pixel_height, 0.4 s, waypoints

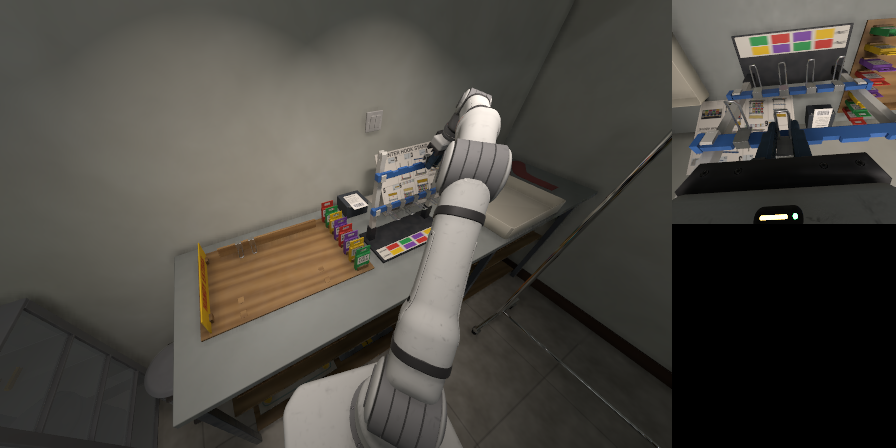R 347 374 751, -15 94 30, -89 1 -47, 19. Base. Head -14 41. Camera 715, 0 66 75, 100 0 0

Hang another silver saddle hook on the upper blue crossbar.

R429166330500500498481 B500500500
